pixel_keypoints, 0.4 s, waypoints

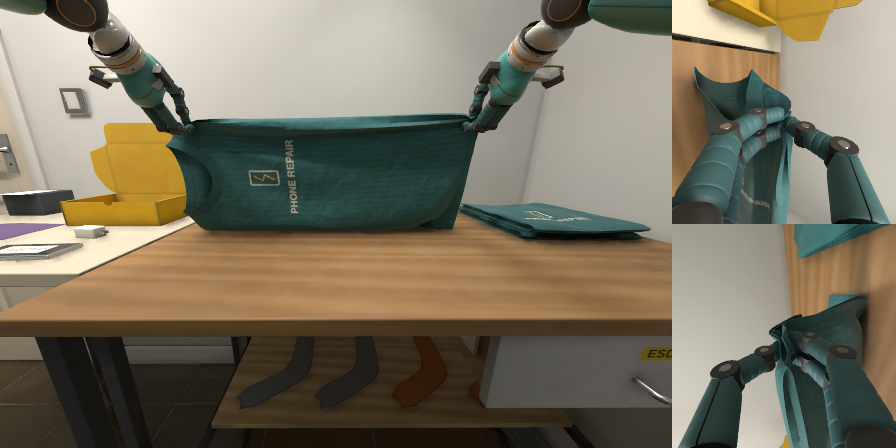R 296 -224 517, 0 25 97, -6 97 -25, 0, tips 0 -5 142, 12 8 145, -12 8 145. L -327 -218 515, -1 26 97, 1 -97 26, 0, tips 0 8 143, 12 -7 145, -12 -8 145. Base. Head 0 15. Camera 183, 0 -97 -26

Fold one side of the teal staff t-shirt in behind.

R690298411644364432646381425t500520488i500483492m500483492 L287301408339370428336381425t500478487i500516492m500517492 B500500500
